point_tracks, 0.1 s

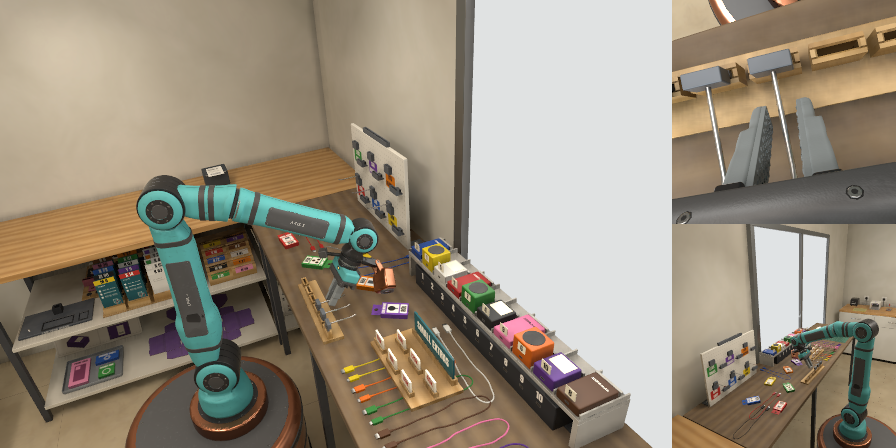R -14 226 1478, -40 87 30, -30 -43 85, 20. Camera 1759, -11 -87 -48
0: (346.5, 264.6, 1.442)
1: (332.5, 301.7, 1.461)
2: (328.6, 294.3, 1.495)

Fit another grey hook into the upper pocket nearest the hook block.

0: (346.4, 264.5, 1.442)
1: (331.4, 299.8, 1.470)
2: (329.5, 296.0, 1.487)
